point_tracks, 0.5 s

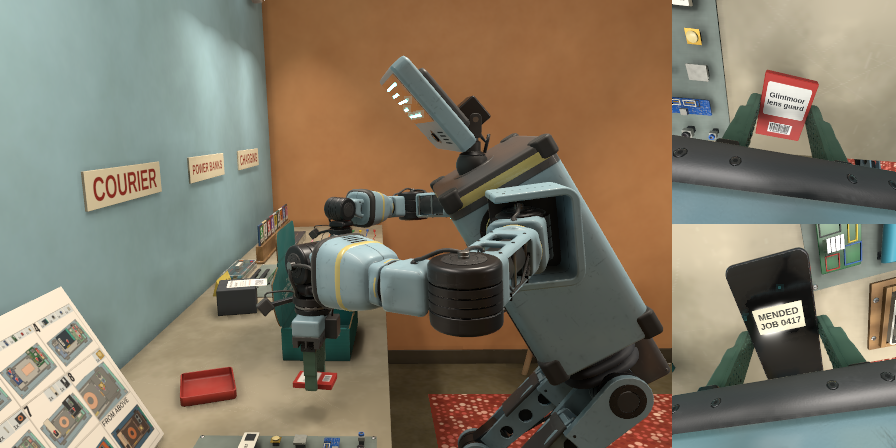R 18 161 1637, 3 99 16, 11 -16 98, 70. L -36 271 977, 3 99 16, 21 -16 97, 49. Base. Camera 494, -4 -99 -16
0: (339.8, 237.6, 1.618)
1: (339.6, 281.1, 1.593)
2: (342.4, 273.3, 1.681)
10: (312.2, 310.4, 0.958)
11: (319.1, 367.2, 1.011)
12: (309.6, 383.9, 0.944)
base: (0.000, 0.000, 0.000)

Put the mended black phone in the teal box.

0: (339.6, 236.3, 1.612)
1: (340.1, 280.0, 1.587)
2: (341.3, 272.4, 1.674)
10: (312.1, 309.0, 0.958)
11: (319.0, 366.1, 1.010)
12: (309.7, 382.2, 0.945)
